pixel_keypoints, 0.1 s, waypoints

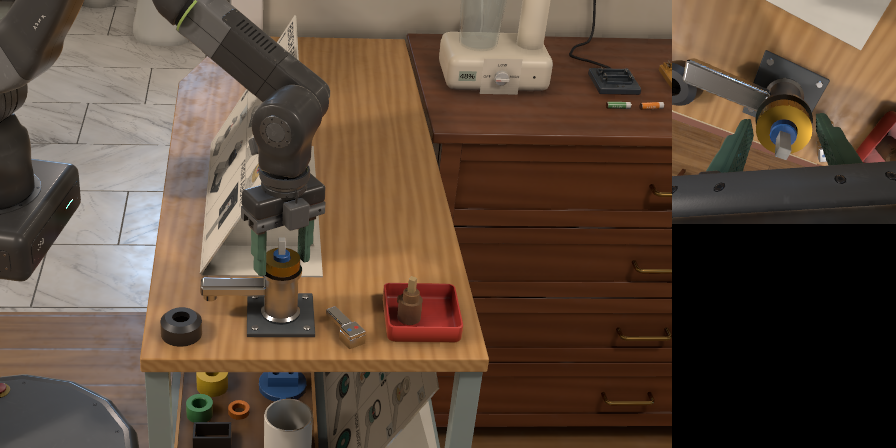R -78 50 1618, -5 84 54, 84 -25 47, 62. Base. Camera 1031, 5 -84 -54

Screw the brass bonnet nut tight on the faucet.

R447444500433557505457544495
